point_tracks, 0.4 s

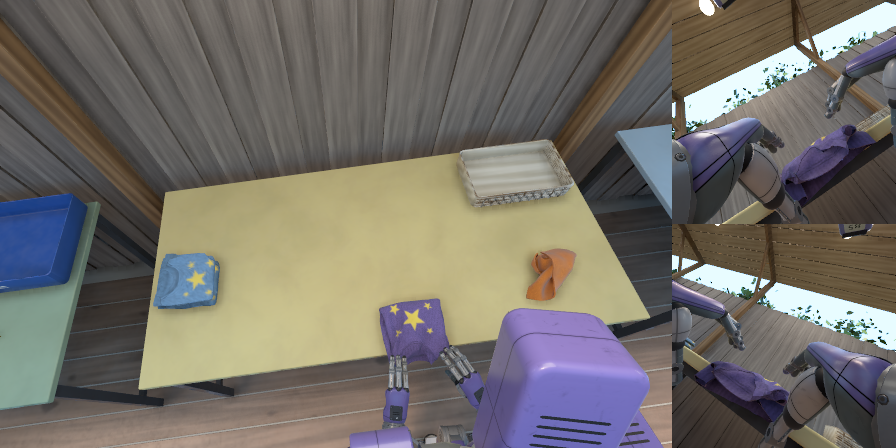R 330 417 1063, -45 -43 78, -29 -76 -58, 94, tips 15 -9 124, 21 98 126, 5 103 125, -12 103 121. L 192 439 1066, 12 -56 82, 1 82 57, 96, tips 15 8 124, 21 -102 125, 4 -102 125, -13 -103 122. Base. Camera 1943, -6 -49 -87
0: (476.5, 395.5, 0.969)
1: (447.9, 372.8, 1.097)
2: (443.7, 352.4, 1.030)
3: (0.015, -0.009, 0.124)
4: (0.021, 0.098, 0.126)
5: (0.005, 0.103, 0.125)
6: (-0.012, 0.103, 0.121)
10: (400.5, 410.0, 0.967)
11: (397.5, 381.3, 1.098)
12: (401.2, 358.3, 1.033)
13: (0.015, 0.008, 0.124)
14: (0.021, -0.102, 0.125)
15: (0.004, -0.102, 0.125)
16: (-0.013, -0.103, 0.122)
base: (0.000, 0.000, 0.000)

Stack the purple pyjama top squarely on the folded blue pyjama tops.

0: (475.2, 386.4, 1.000)
1: (442.6, 363.4, 1.119)
2: (440.7, 347.8, 1.040)
4: (0.021, 0.102, 0.125)
5: (0.004, 0.103, 0.125)
10: (405.2, 404.7, 0.995)
11: (397.3, 371.7, 1.123)
12: (399.0, 353.9, 1.045)
15: (0.004, -0.103, 0.125)
